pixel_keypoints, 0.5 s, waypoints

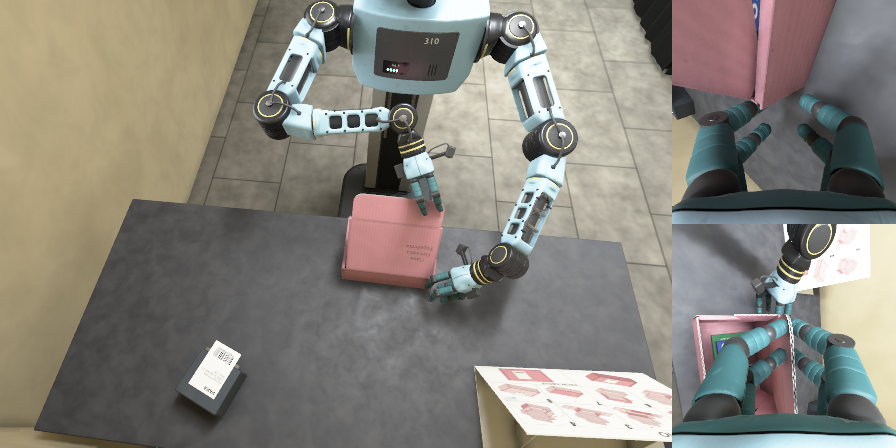R 230 -41 923, 35 91 21, -17 28 -94, 0, tips 18 -2 129, 19 11 131, -19 10 129, -19 -4 129. L 273 185 1034, -56 45 69, 82 18 54, 30, tips 19 23 131, 19 -23 131, -19 -23 131, -19 23 131. Base. Camera 1807, -3 -47 -88

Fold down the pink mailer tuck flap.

R576404569592471521593469521t500512493i500476487m500485493r500517491 L635577500605602500593599500t500501500i500500500m500501500r500500500 B500500500
